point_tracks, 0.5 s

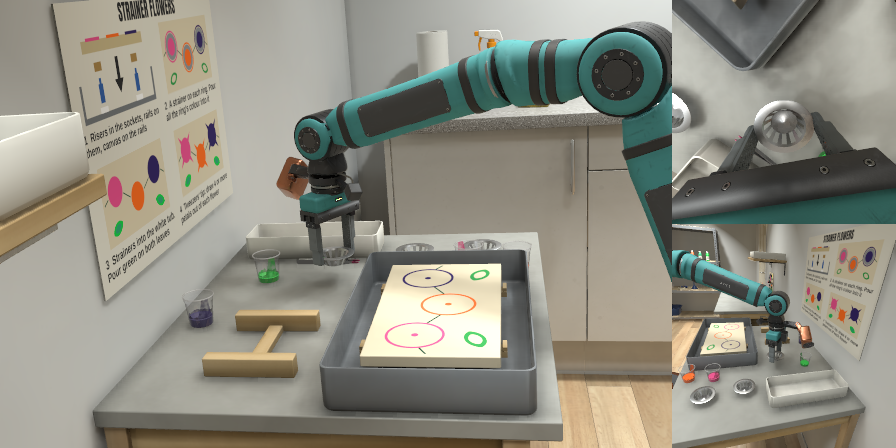R -4 53 1528, 8 95 29, -69 27 -68, 73. Camera 550, -8 -95 -29
0: (327.4, 189.5, 1.493)
1: (349.7, 244.1, 1.560)
2: (315.5, 258.5, 1.497)

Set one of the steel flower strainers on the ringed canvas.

0: (342.6, 166.9, 1.373)
1: (361.4, 227.1, 1.442)
2: (334.8, 242.2, 1.372)
